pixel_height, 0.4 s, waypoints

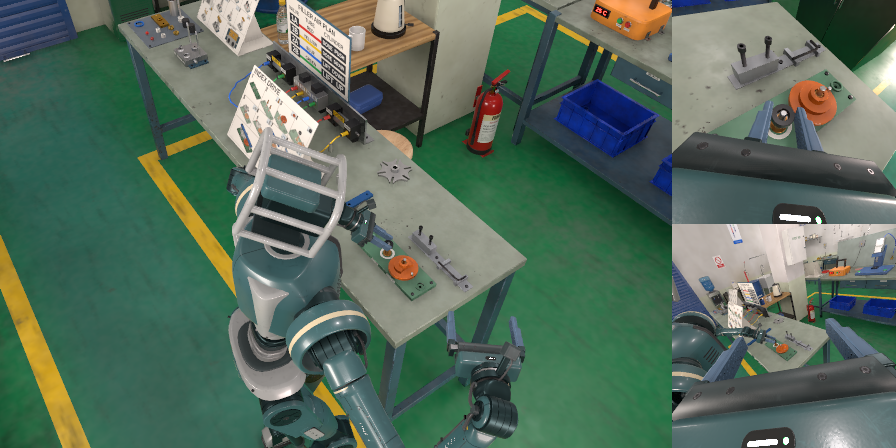R 300 972 628, 9 13 99, 100 1 -9, 110. L 183 1399 1194, 81 57 -14, -17 1 -99, 31. Base. Camera 1467, 1 74 67, 100 -1 0

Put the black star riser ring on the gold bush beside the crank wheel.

R481320495 L386243060500500500469 B500500500
